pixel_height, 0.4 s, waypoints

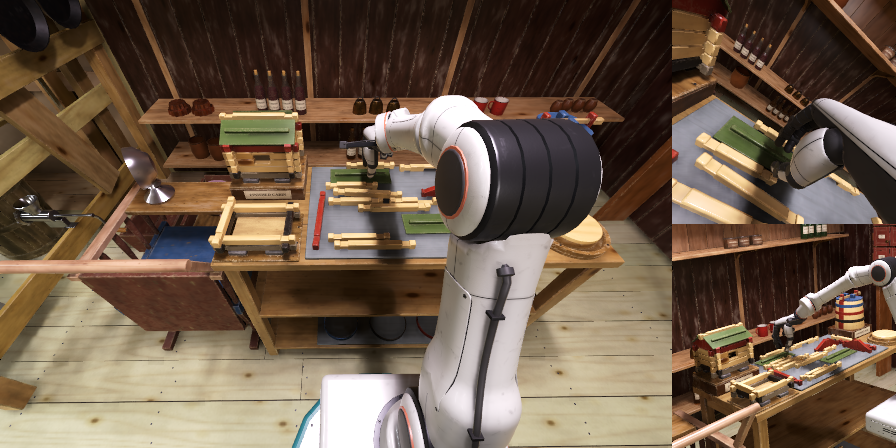R 111 551 748, 1 98 18, 0 -18 98, 27, tips 21 42 177, 34 91 178, 9 90 178, -14 57 94, -30 55 85. Base. Camera 634, 0 74 67, 100 0 0

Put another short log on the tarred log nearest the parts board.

R369171063500500500501t500499500r500500499l500500500 B500500500
